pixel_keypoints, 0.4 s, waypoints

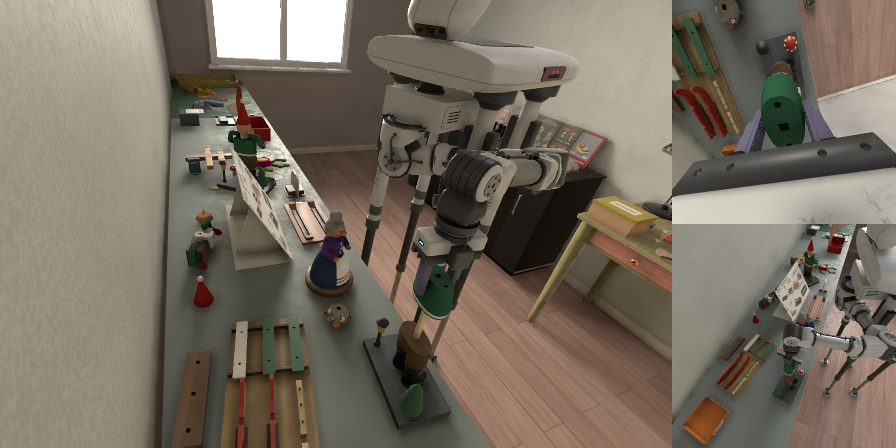R 184 114 620, -9 83 55, 96 -8 27, 50. Base. Camera 716, 9 -83 -55

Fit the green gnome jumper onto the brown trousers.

R607544547576620543605613540 B500500500
